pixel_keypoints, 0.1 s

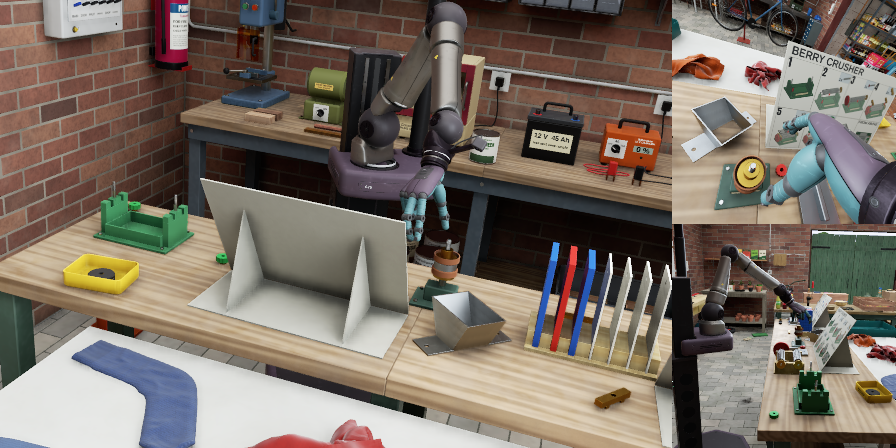R 200 12 1548, 11 98 16, -68 19 -71, 96, tips 15 -11 123, 24 104 125, 6 104 126, -10 40 66, -21 40 59. Base. Camera 733, 9 -93 -37

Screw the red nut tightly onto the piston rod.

R587424500t500501501i500500500m500501499r500500500l500500499 B500500500
